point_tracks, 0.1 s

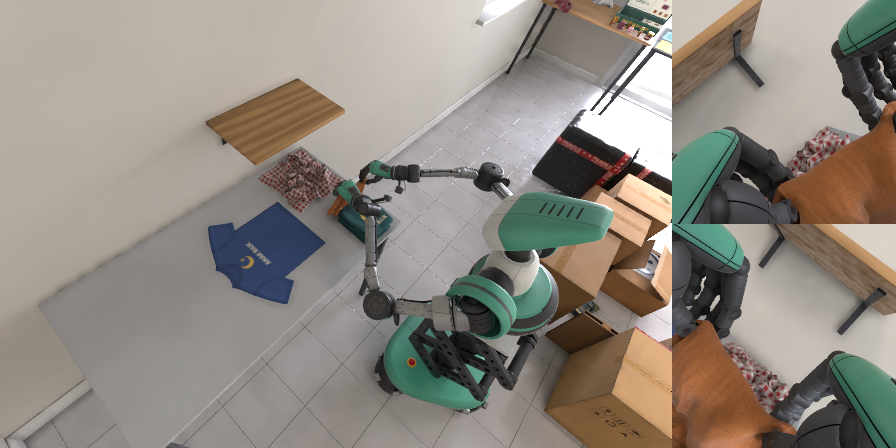R 116 -186 1484, -55 33 77, -75 -60 -27, 2, tips 18 36 125, 21 53 127, 9 53 127, -13 48 122, -27 49 109. L 32 -124 1420, -33 14 93, 35 94 -1, 0, tips 18 -45 122, 23 -60 126, 4 -58 126, -12 -51 122, -27 -53 110. Base. Camera 1225, 11 -58 -80
0: (380.4, 166.5, 1.392)
1: (364.1, 181.0, 1.487)
2: (360.3, 177.8, 1.481)
3: (0.018, 0.036, 0.125)
4: (0.021, 0.053, 0.127)
5: (0.009, 0.053, 0.127)
6: (-0.013, 0.048, 0.122)
7: (-0.027, 0.049, 0.109)
10: (354.0, 185.5, 1.308)
11: (343.6, 194.8, 1.419)
12: (341.9, 190.3, 1.420)
13: (0.018, -0.045, 0.122)
14: (0.023, -0.060, 0.126)
15: (0.004, -0.058, 0.126)
16: (-0.012, -0.051, 0.122)
17: (-0.027, -0.053, 0.110)
base: (0.000, 0.000, 0.000)

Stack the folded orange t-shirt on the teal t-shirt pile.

0: (383.6, 171.5, 1.397)
1: (366.6, 185.1, 1.492)
2: (363.3, 182.2, 1.486)
3: (0.020, 0.072, 0.107)
4: (0.019, 0.029, 0.115)
5: (0.005, 0.039, 0.120)
6: (-0.012, 0.047, 0.121)
10: (357.1, 191.2, 1.313)
11: (346.2, 199.7, 1.424)
12: (344.5, 195.1, 1.424)
13: (0.020, -0.073, 0.107)
14: (0.020, -0.039, 0.117)
15: (0.005, -0.046, 0.121)
16: (-0.012, -0.050, 0.122)
